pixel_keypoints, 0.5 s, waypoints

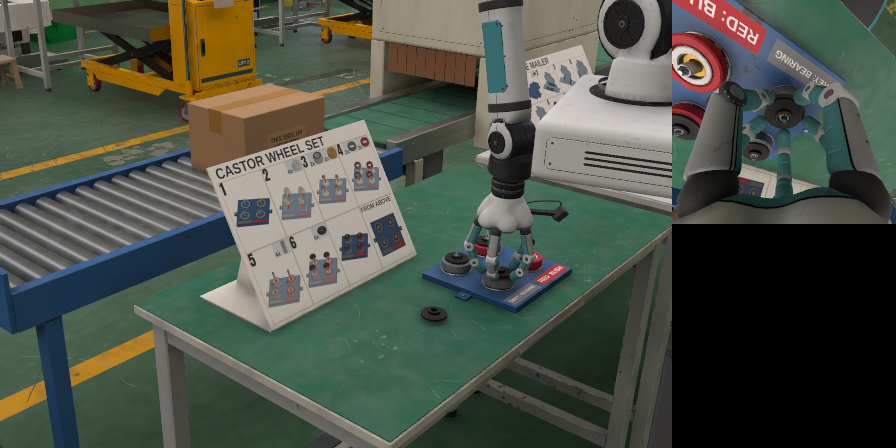R 309 82 1530, -1 92 39, -90 16 -41, 49, tips 0 -32 146, 31 -10 147, 20 26 147, -18 26 146, -30 -10 147. Base. Camera 722, 1 -92 -39

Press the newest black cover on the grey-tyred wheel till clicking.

R667463495678546496646557494t500499500i501500500m500501500r500500500l498500500 B500500500
